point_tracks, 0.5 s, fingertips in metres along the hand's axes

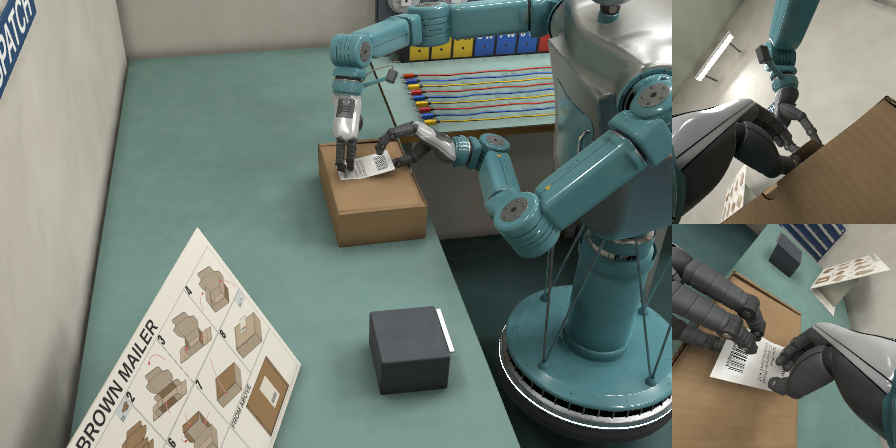R 29 -132 1693, 3 72 69, -21 68 -70, 21, tips 15 29 124, 21 65 125, 5 65 125. L 103 -143 1686, -89 43 14, 42 69 59, 27, tips 15 -25 124, 21 -67 125, 4 -67 126. Base. Camera 1753, -1 -81 -59
0: (347.7, 111.7, 1.610)
1: (350.8, 153.0, 1.707)
2: (346.9, 165.3, 1.679)
3 thumb: (0.015, 0.029, 0.124)
4 index: (0.021, 0.065, 0.125)
5 middle: (0.005, 0.065, 0.125)
10: (437.7, 127.8, 1.669)
11: (389.1, 162.0, 1.700)
12: (380.4, 145.3, 1.672)
13 thumb: (0.015, -0.025, 0.124)
14 index: (0.021, -0.067, 0.125)
15 middle: (0.004, -0.067, 0.126)
base: (0.000, 0.000, 0.000)

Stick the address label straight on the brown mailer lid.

0: (347.3, 115.4, 1.615)
1: (351.4, 154.9, 1.715)
2: (346.7, 169.4, 1.682)
4 index: (0.021, 0.074, 0.128)
5 middle: (0.004, 0.068, 0.127)
10: (460.3, 126.1, 1.661)
11: (411.3, 160.8, 1.692)
12: (402.5, 143.4, 1.663)
13 thumb: (0.015, -0.023, 0.125)
